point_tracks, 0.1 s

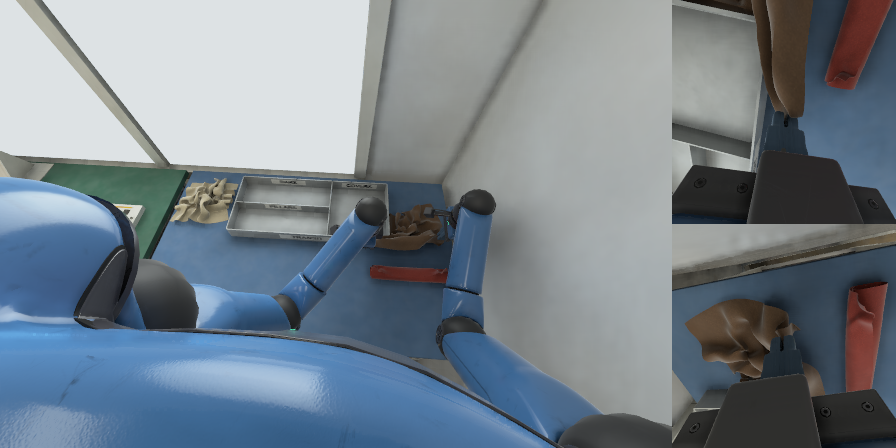R 350 39 832, 1 39 92, -8 92 -39, 2. L 88 58 813, 2 38 92, -7 92 -38, 3. Base. Camera 832, 0 -51 -86
0: (457.9, 220.1, 0.721)
1: (441.7, 231.7, 0.836)
2: (442.2, 238.0, 0.828)
10: (366.2, 227.2, 0.702)
11: (362.5, 244.4, 0.809)
12: (362.7, 237.7, 0.817)
base: (0.000, 0.000, 0.000)

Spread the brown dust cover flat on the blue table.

0: (460.6, 216.2, 0.706)
1: (443.7, 228.8, 0.820)
2: (444.3, 234.7, 0.812)
10: (366.9, 223.9, 0.687)
11: (363.1, 241.6, 0.794)
12: (363.2, 235.2, 0.802)
